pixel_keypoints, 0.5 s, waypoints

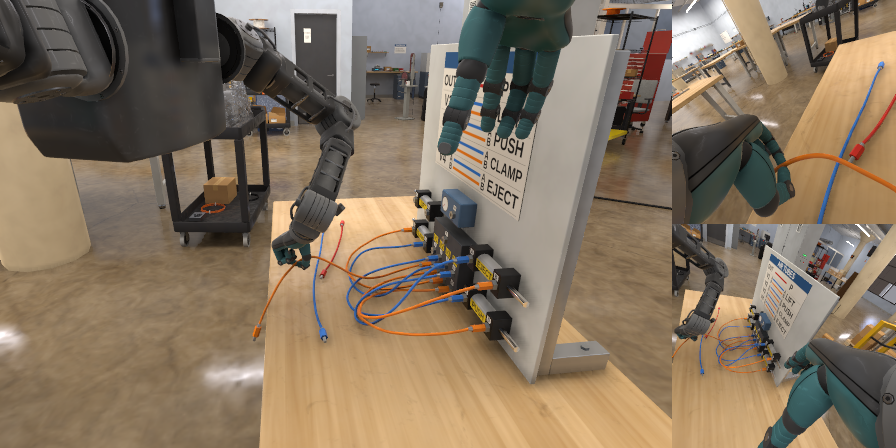R 123 -83 362, -15 87 47, 60 -31 74, 96, tips 15 -12 123, 21 106 124, 4 106 125, -13 107 122. L -98 110 1020, 10 86 50, 80 23 -55, 0, tips 18 -38 105, 19 -53 107, 6 -45 63, -10 -43 56. Base. Camera 575, 0 -92 -38

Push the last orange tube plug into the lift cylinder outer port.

R686133501t500500500 L473464463480529474472528465t502479486i504521485m500500501r500501500
